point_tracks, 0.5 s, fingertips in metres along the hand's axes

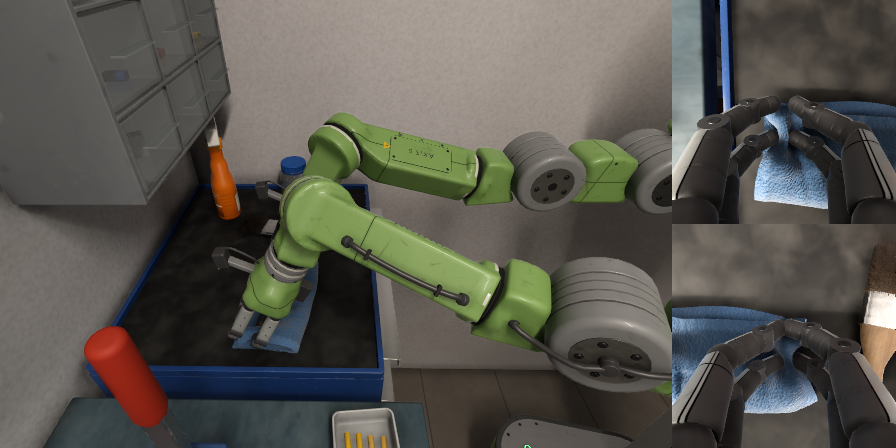R -104 59 685, -44 69 57, 4 -62 78, 0, tips 18 -4 147, 18 6 148, -18 13 148, -18 -7 146. L -136 158 570, -45 68 57, 8 -61 79, 6, tips 18 11 147, 18 -11 147, -18 -12 147, -18 12 147. Camera 502, -1 -79 -61
0: (304.5, 208.6, 0.617)
1: (278.5, 258.3, 0.678)
2: (280.2, 251.0, 0.693)
3 thumb: (0.018, -0.004, 0.147)
4 index: (0.018, 0.006, 0.148)
5 middle: (-0.018, 0.013, 0.148)
6 ring: (-0.018, -0.007, 0.146)
10: (275.4, 278.4, 0.501)
11: (250.0, 317.7, 0.581)
12: (245.4, 331.6, 0.560)
13 thumb: (0.018, 0.011, 0.147)
14 index: (0.018, -0.011, 0.147)
15 middle: (-0.018, -0.012, 0.147)
16 ring: (-0.018, 0.012, 0.147)

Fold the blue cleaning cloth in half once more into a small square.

0: (304.4, 208.7, 0.617)
1: (278.5, 258.4, 0.678)
2: (280.2, 251.0, 0.693)
3 thumb: (0.018, 0.014, 0.137)
4 index: (0.018, -0.022, 0.131)
5 middle: (-0.018, -0.018, 0.132)
6 ring: (-0.018, 0.016, 0.133)
10: (273.9, 280.9, 0.493)
11: (249.8, 315.7, 0.579)
12: (241.8, 340.0, 0.544)
13 thumb: (0.018, 0.022, 0.147)
14 index: (0.018, -0.021, 0.147)
15 middle: (-0.018, -0.022, 0.147)
16 ring: (-0.018, 0.022, 0.147)
